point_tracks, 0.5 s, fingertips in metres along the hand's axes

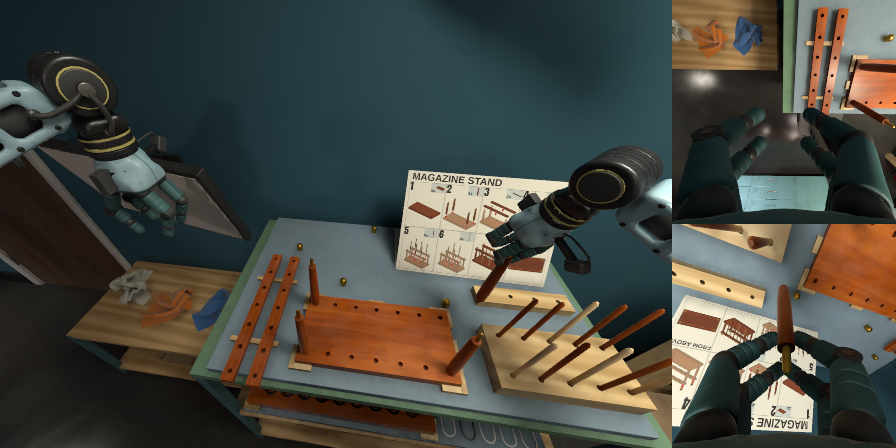R 339 55 506, -7 52 85, -98 12 -15, 11, tips 19 -12 130, 19 16 131, -19 5 128, -19 -5 128. L -317 -4 447, 0 75 66, 99 9 -10, 39, tips 19 27 131, 19 -27 131, -19 -27 131, -19 27 131. Base. Head 7 41. Camera 1418, 0 -75 -66
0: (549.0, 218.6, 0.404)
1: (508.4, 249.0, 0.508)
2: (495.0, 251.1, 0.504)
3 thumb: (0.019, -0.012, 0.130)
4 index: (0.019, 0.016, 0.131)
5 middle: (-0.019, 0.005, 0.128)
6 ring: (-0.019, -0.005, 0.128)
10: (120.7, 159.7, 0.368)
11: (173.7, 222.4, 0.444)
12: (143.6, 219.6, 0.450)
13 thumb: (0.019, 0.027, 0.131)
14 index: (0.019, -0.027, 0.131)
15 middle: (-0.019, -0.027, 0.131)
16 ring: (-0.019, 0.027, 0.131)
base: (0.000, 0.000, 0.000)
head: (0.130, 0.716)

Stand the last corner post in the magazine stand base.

0: (498.3, 237.6, 0.420)
1: (462.9, 264.0, 0.523)
2: (455.5, 266.7, 0.518)
3 thumb: (0.019, 0.008, 0.120)
4 index: (0.019, -0.015, 0.113)
5 middle: (-0.019, -0.016, 0.114)
6 ring: (-0.019, 0.016, 0.114)
10: (120.4, 159.8, 0.368)
11: (173.6, 222.5, 0.445)
12: (143.2, 219.7, 0.451)
13 thumb: (0.019, 0.028, 0.131)
14 index: (0.019, -0.028, 0.131)
15 middle: (-0.019, -0.028, 0.131)
16 ring: (-0.019, 0.028, 0.131)
